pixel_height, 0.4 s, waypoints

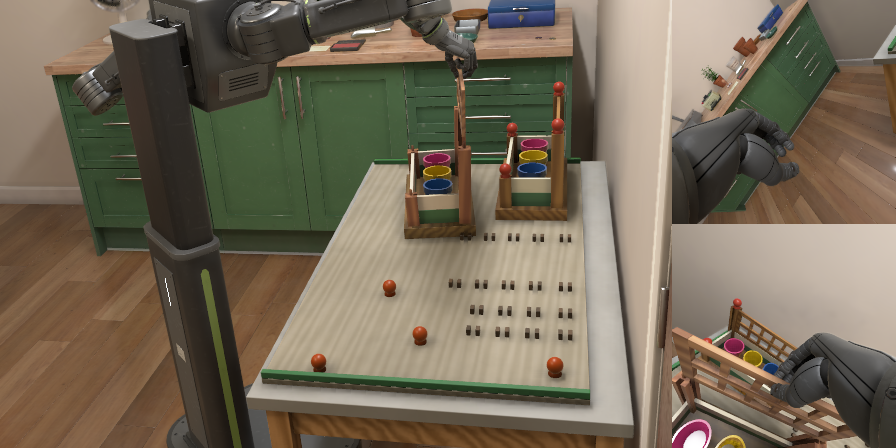R 242 549 1938, 4 97 25, 99 1 -17, 4, tips 12 29 104, 17 44 105, 3 46 105, -8 34 55, -18 33 50. L -404 662 2312, -2 100 2, -53 0 -85, 16, tips 12 -25 105, 20 -53 106, 5 -54 105, -8 -34 56, -18 -33 50. Base. Camera 910, -4 43 90, 99 10 0

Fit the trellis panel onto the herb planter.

R461077349500501500496t502515495i500491496m501496499l500500500 L217098248500500500499t500500500i500500500m499500500r500500500l500500500 B500500500
